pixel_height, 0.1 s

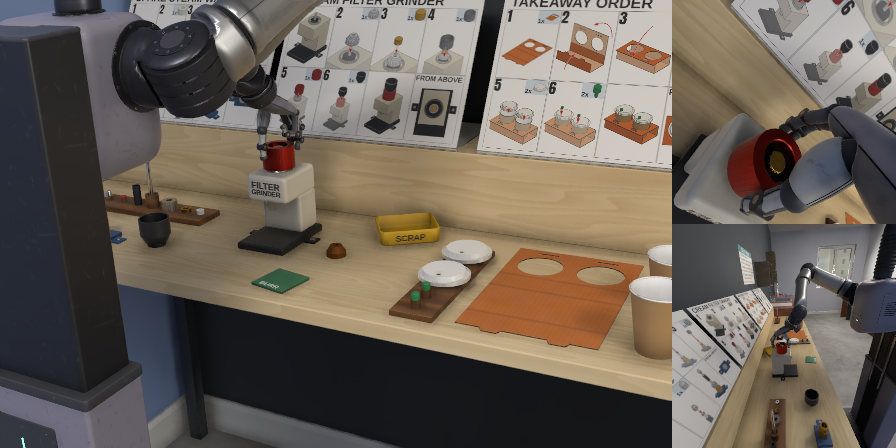R -125 430 1563, 0 100 0, 64 0 77, 70, tips 13 -2 104, 20 80 105, 5 81 105, -8 34 55. Base. Camera 603, -2 35 94, 100 5 0

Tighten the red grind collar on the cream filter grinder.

R278148173501434500489t500507500i500495500m500495500r500500499 B500500500
